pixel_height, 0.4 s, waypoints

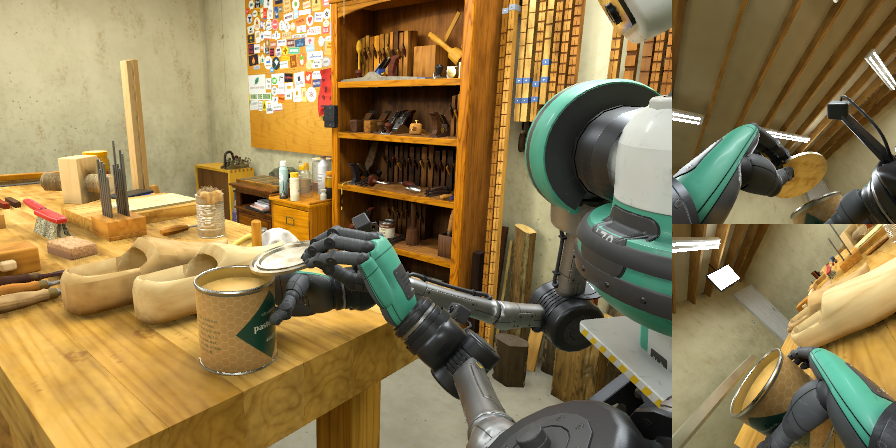R -131 283 660, -66 10 -74, -75 0 66, 96, tips 16 -20 119, 22 114 119, 4 115 121, -13 115 117, -28 112 97. L -23 198 625, -92 0 39, 0 100 -1, 0, tips 16 -40 123, 22 -54 126, 5 -53 125, -12 -52 122, -28 -51 109. Camera 355, 0 24 97, 100 0 0

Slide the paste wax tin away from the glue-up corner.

R242305072500500500490t500515506i500487506m500484505r500485504l500487508 L318254158500501500501t499468483i497525486m500511494r500503498l500500500
